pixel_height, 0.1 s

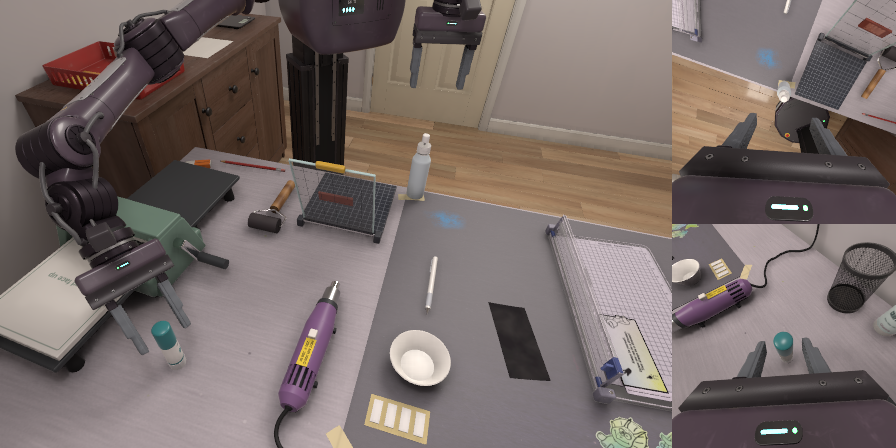R -234 489 304, 50 69 -52, -73 1 -69, 51. L 198 293 728, 0 100 0, -100 0 3, 77. Camera 564, 1 67 74, 100 -2 0

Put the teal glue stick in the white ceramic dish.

R168342063500500500491 L436080271500500500500
